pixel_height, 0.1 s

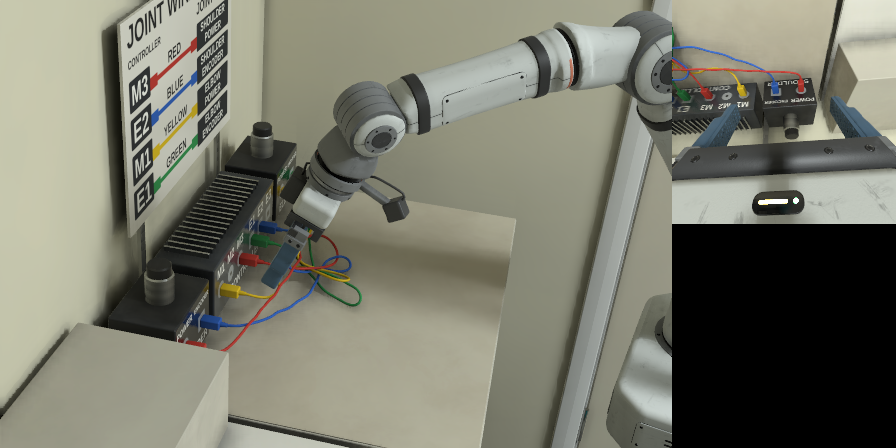R -23 670 1071, -41 91 9, -23 0 -97, 110. Camera 868, 3 50 86, 100 -6 0

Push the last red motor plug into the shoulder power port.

done
